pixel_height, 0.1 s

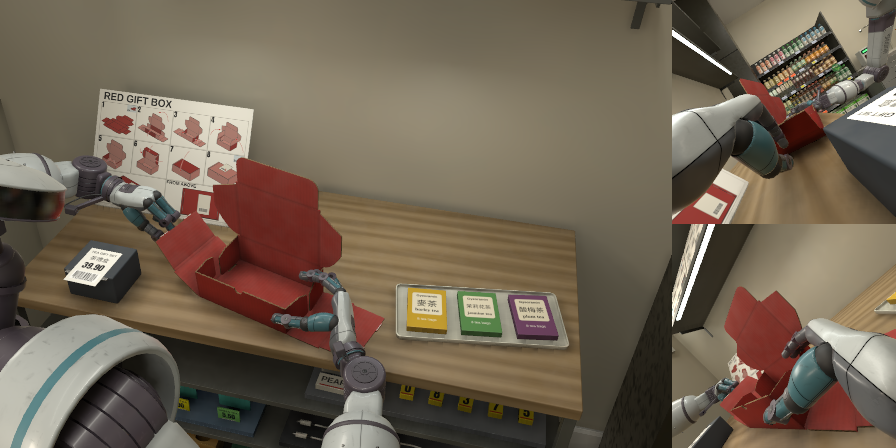R -65 988 1101, -86 6 51, 48 -26 84, 97, tips 22 -4 154, 29 107 155, 12 118 154. L -371 993 1307, 60 75 -27, -69 66 29, 5, tips 22 -40 154, 24 -76 155, 9 -54 93. Base. Camera 1057, 1 59 81, 100 -2 0

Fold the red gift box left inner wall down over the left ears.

R295298060496500503497t500501500i500500500m494497501 L174238063500499498499t500500500i500500500m500500500 B500500500
